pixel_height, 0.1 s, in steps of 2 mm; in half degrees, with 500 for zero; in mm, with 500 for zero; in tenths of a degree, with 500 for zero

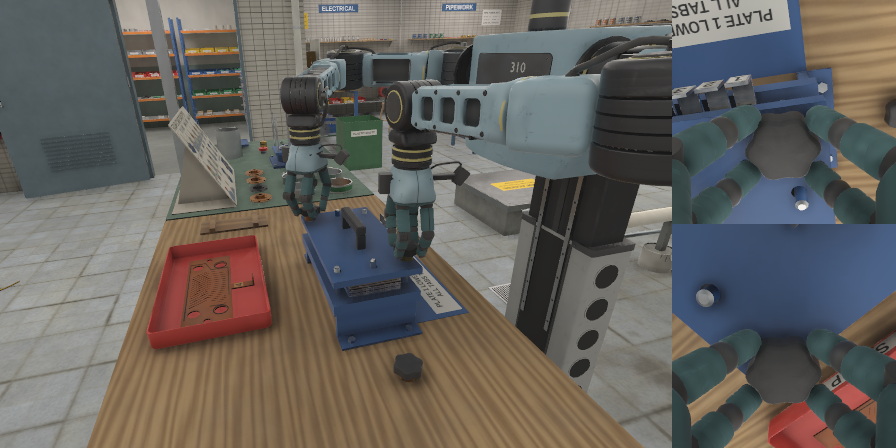R -64 297 749, 0 100 0, -45 0 -89, 24, tips 19 -20 131, 19 20 131, -19 21 131, -19 -21 131. L 108 297 570, -1 100 0, 10 0 -100, 24, tips 19 19 131, 19 -21 131, -19 -22 131, -19 20 131. Base. Camera 1291, -1 41 91, 100 3 0

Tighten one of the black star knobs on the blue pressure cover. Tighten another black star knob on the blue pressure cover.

R309206497500528500480t500523488i500464480m500464480r500536480 L406243497500528500493t500494498i500509497m500509497r500494498
